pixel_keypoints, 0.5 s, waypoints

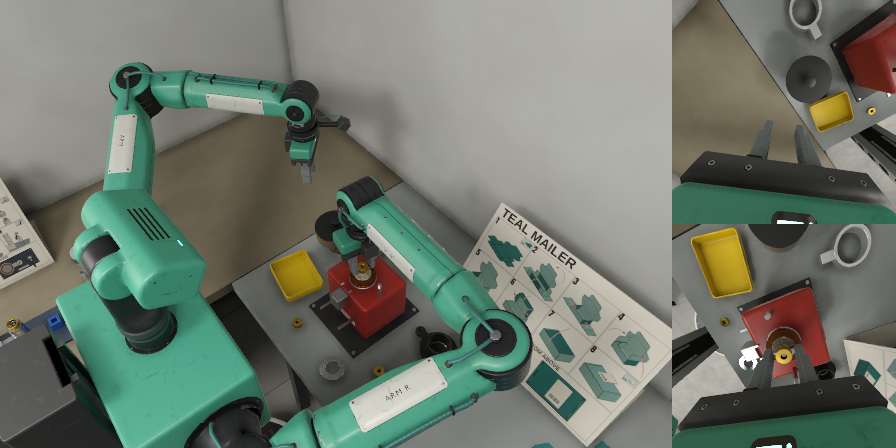R 58 89 1189, 5 65 76, 90 -36 25, 31. L -65 -123 1323, 5 65 76, -14 76 -64, 32. Base. Camera 1142, -5 -65 -76

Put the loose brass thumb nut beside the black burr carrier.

R525507500521562503530557496 L467365500 B500500500
